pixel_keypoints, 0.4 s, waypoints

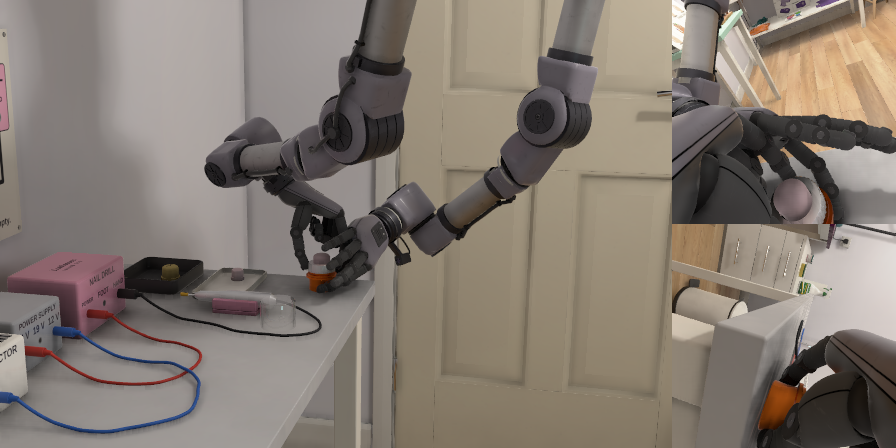R -27 86 1528, -90 43 -4, 14 20 -97, 68, tips 20 36 125, 24 85 126, 5 153 102, -20 145 97, -43 116 92. L -22 61 1514, 3 100 3, -99 4 -14, 24, tips 14 -19 124, 23 -71 125, 5 -45 63, -12 -43 56, -28 -40 51. Base. Camera 455, 0 -97 -23

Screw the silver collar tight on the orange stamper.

R548530500480569495486585505t502519494i498481498m500499501r500500500l500501499 L483445499473555499497553499t500501500i500499500m500500500r500500500l500500500
